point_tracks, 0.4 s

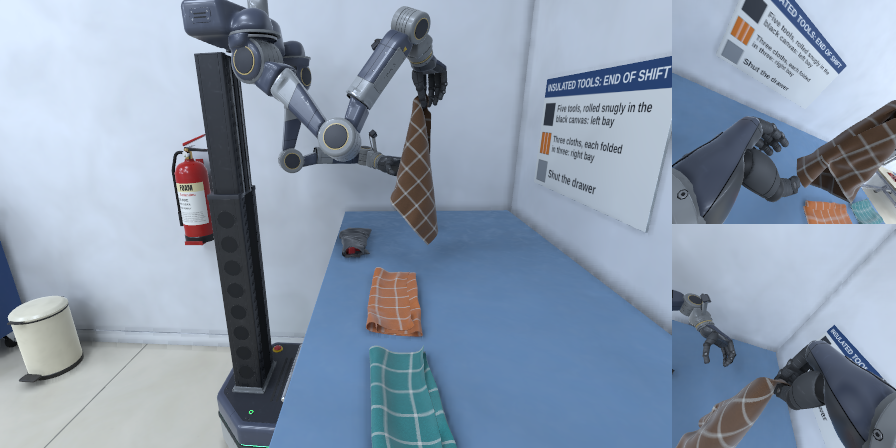R 251 -343 1001, 18 83 53, 50 -54 68, 0, tips 16 40 124, 22 52 126, 4 48 126, -13 47 122, -27 49 109. L 231 -183 1254, 1 53 -85, -100 3 1, 47, tips 15 -16 124, 21 -78 125, 4 -78 125, -12 -79 121, -27 -81 109. Base. Camera 1282, -4 -95 -30
0: (421.7, 55.1, 0.938)
1: (423.0, 102.2, 0.994)
2: (425.3, 100.0, 1.008)
3: (0.016, 0.040, 0.124)
4: (0.022, 0.052, 0.126)
5: (0.004, 0.048, 0.126)
6: (-0.013, 0.047, 0.122)
7: (-0.027, 0.049, 0.109)
10: (395.3, 158.3, 1.356)
11: (391.0, 171.5, 1.255)
12: (409.9, 170.9, 1.254)
13: (0.015, -0.016, 0.124)
14: (0.021, -0.078, 0.125)
15: (0.004, -0.078, 0.125)
16: (-0.012, -0.079, 0.121)
17: (-0.027, -0.081, 0.109)
base: (0.000, 0.000, 0.000)

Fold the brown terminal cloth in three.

0: (422.7, 55.0, 0.938)
1: (422.6, 102.3, 0.994)
2: (423.8, 100.2, 1.009)
3: (0.017, 0.054, 0.119)
4: (0.020, 0.041, 0.122)
5: (0.005, 0.043, 0.123)
10: (396.3, 159.4, 1.347)
11: (391.5, 172.3, 1.246)
12: (410.7, 171.6, 1.244)
13: (0.015, -0.015, 0.124)
16: (-0.012, -0.078, 0.121)
17: (-0.027, -0.080, 0.109)
